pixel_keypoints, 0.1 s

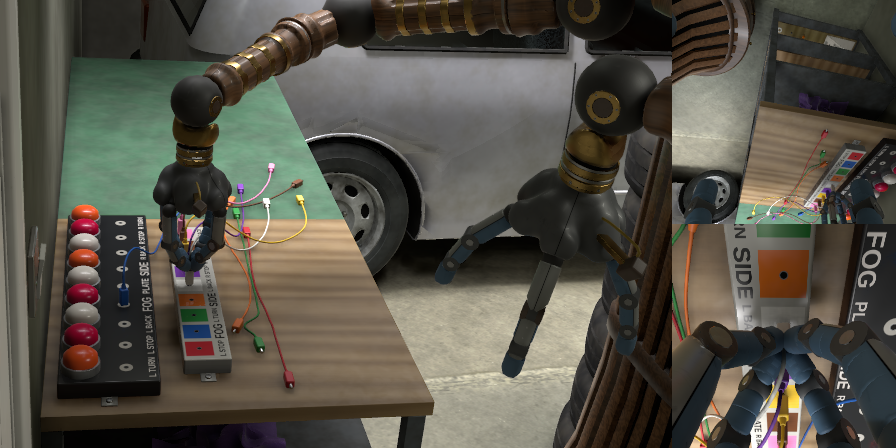R -248 60 1751, -10 90 42, -84 -30 46, 4, tips 0 -12 178, 12 0 178, 0 11 178, -12 0 178. L 231 96 1199, -18 80 57, -36 49 -79, 195, tips 0 110 179, 110 0 179, 0 -110 179, -110 0 179. Base. Camera 885, 10 -90 -42

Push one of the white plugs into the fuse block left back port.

R357459501359558502350552500t500500500i500500501m500499500r501500501 L728498500 B500500500
